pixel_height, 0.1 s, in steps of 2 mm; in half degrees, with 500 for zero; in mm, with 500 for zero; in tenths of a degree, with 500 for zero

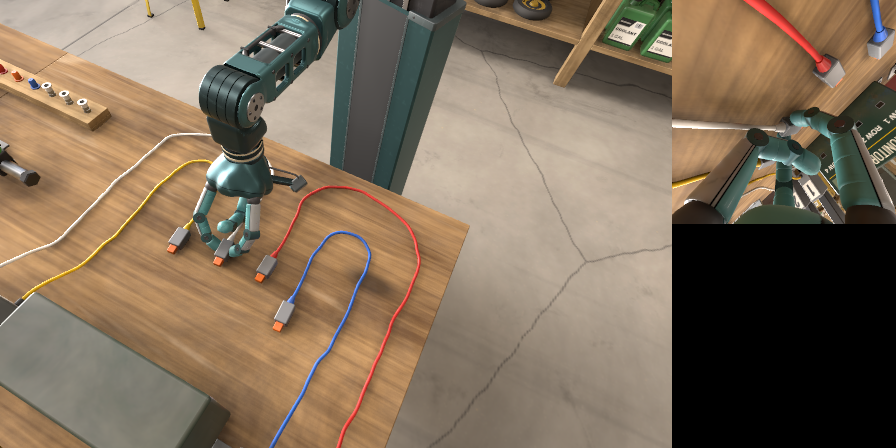R -141 566 312, -21 77 -60, -26 -63 -73, 26, tips 0 29 106, 15 9 150, -15 9 150. Base. Camera 1455, 5 84 53, 100 -6 0

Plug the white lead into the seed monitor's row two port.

R227242446500500500485t500500500i475486482m525486482
